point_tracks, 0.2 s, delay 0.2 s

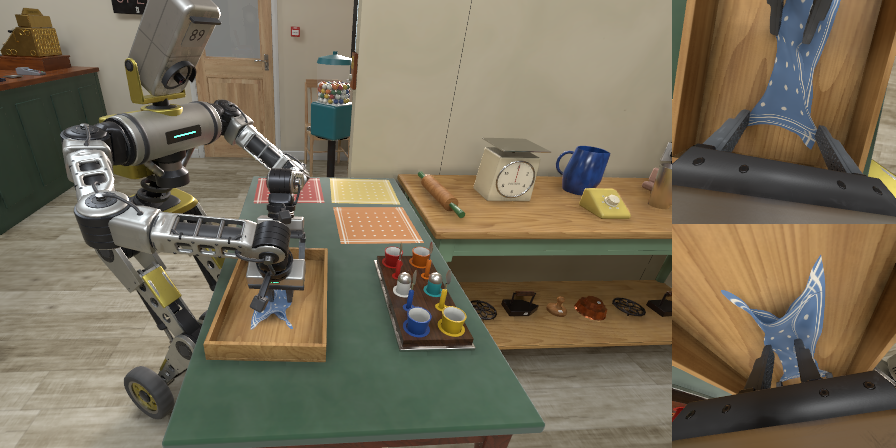R -122 159 808, -4 61 79, -100 -4 -2, 29. L -140 102 916, -4 99 16, -100 -3 -3, 92. Base. Camera 543, 4 -89 -46
0: (274.9, 267.0, 0.713)
1: (290.8, 295.4, 0.809)
2: (268.5, 294.6, 0.807)
10: (280.0, 216.5, 0.897)
11: (256.9, 263.2, 0.915)
12: (301.6, 264.6, 0.918)
base: (0.000, 0.000, 0.000)

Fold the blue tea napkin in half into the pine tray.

0: (275.3, 276.6, 0.723)
1: (290.9, 304.4, 0.818)
2: (264.9, 302.7, 0.816)
10: (280.6, 224.5, 0.905)
11: (257.8, 270.1, 0.926)
12: (302.0, 271.6, 0.929)
